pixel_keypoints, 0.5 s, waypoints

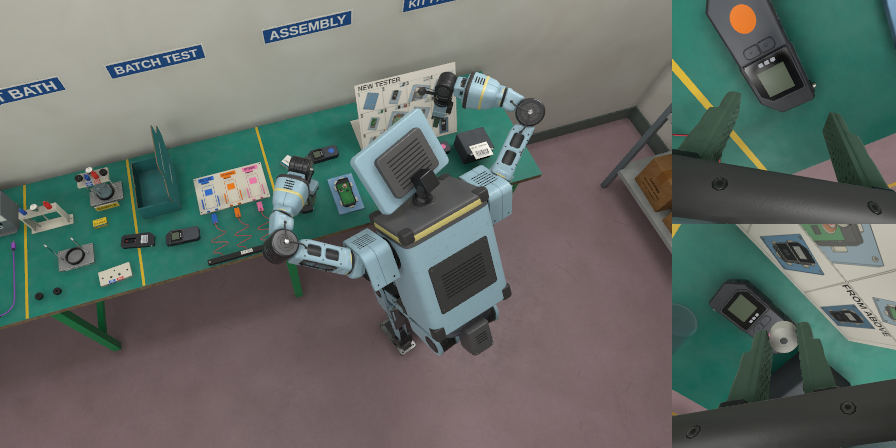R 402 -411 1993, 1 46 89, 26 -86 44, 22. L -122 -101 1906, 0 46 89, 90 39 -20, 70. Base. Camera 1733, -1 -46 -89

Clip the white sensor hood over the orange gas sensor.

R604316500598350501599342499 L465434500478466500457453500 B510573479
